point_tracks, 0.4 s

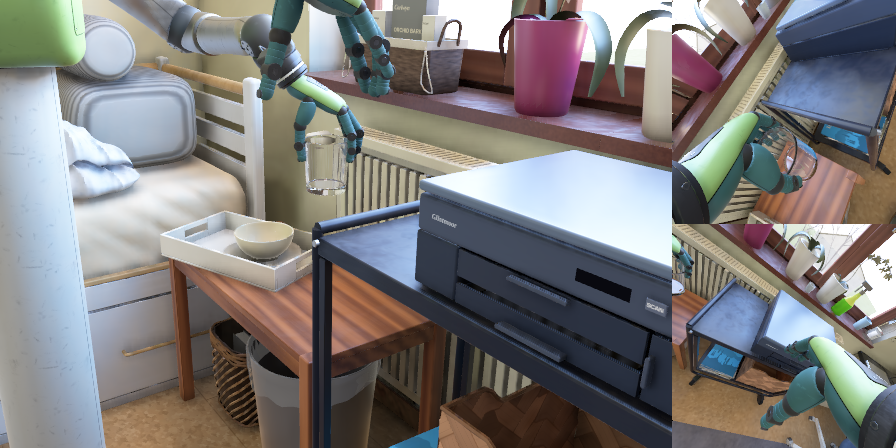R -17 -145 677, -1 94 34, 91 -13 40, 96, tips 15 -12 123, 21 106 124, 4 106 125, -13 107 122, -28 104 102. L -19 -122 1128, -1 94 33, -100 -1 1, 68, tips 15 -7 125, 21 -89 126, 3 -91 125, -13 -87 121, -27 -89 109. Camera 1130, 1 -94 -34
0: (319.0, -39.4, 0.636)
1: (265.9, 87.2, 0.654)
2: (368.0, 81.8, 0.700)
3: (0.015, -0.012, 0.123)
4: (0.021, 0.106, 0.124)
5: (0.004, 0.106, 0.125)
6: (-0.013, 0.107, 0.122)
7: (-0.028, 0.104, 0.102)
10: (324.3, 83.2, 1.088)
11: (298.9, 153.0, 1.128)
12: (349.7, 153.4, 1.128)
13: (0.015, -0.007, 0.125)
14: (0.021, -0.089, 0.126)
15: (0.003, -0.091, 0.125)
16: (-0.013, -0.087, 0.121)
17: (-0.027, -0.089, 0.109)

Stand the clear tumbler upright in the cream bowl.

0: (318.9, -39.2, 0.636)
1: (265.8, 87.3, 0.654)
2: (367.9, 82.0, 0.700)
10: (307.5, 96.2, 1.181)
11: (288.4, 160.8, 1.217)
12: (327.3, 159.9, 1.226)
13: (0.016, -0.040, 0.120)
14: (0.020, -0.069, 0.125)
15: (0.004, -0.081, 0.125)
16: (-0.012, -0.082, 0.121)
